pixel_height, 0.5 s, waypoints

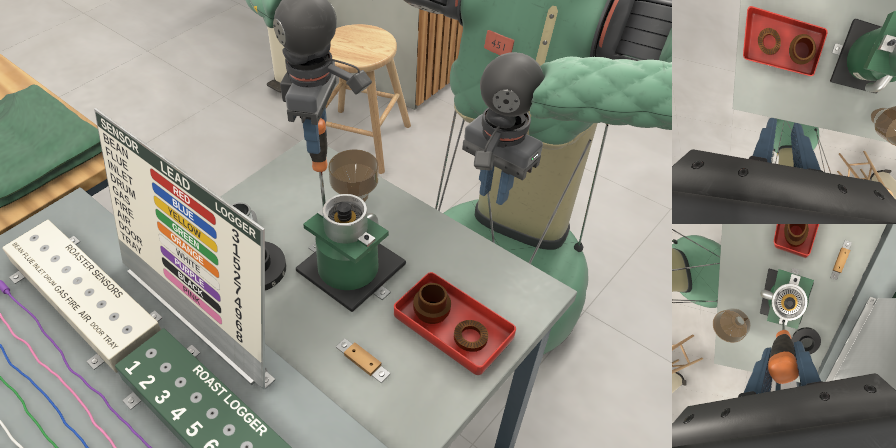R -69 692 851, 0 100 0, -26 0 -97, 29. L 217 767 788, 0 100 0, -73 0 69, 22. Camera 989, -4 72 69, 100 5 0

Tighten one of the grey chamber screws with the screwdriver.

R316134304500477501495 L493191222500500500500
